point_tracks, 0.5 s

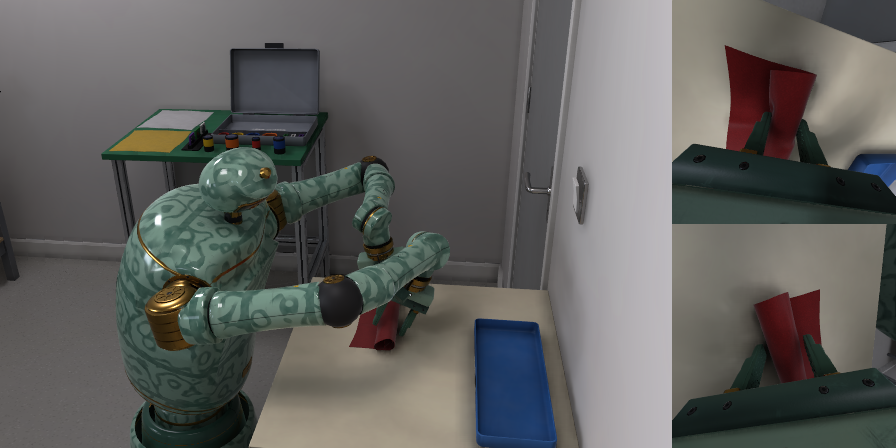R 121 225 1592, -35 81 47, -92 -39 -1, 53. L 134 176 1701, 25 89 39, 95 -15 -26, 35. Base. Camera 933, -3 -90 -44
0: (410.2, 282.0, 1.536)
1: (404.0, 329.7, 1.593)
2: (373.9, 317.2, 1.592)
10: (379.7, 252.7, 1.654)
11: (402.2, 294.8, 1.694)
12: (379.7, 297.8, 1.708)
base: (0.000, 0.000, 0.000)

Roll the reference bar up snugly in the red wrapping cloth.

0: (413.2, 285.8, 1.538)
1: (398.4, 330.2, 1.596)
2: (378.9, 320.8, 1.593)
10: (376.6, 253.7, 1.657)
11: (405.8, 294.0, 1.691)
12: (376.5, 299.7, 1.711)
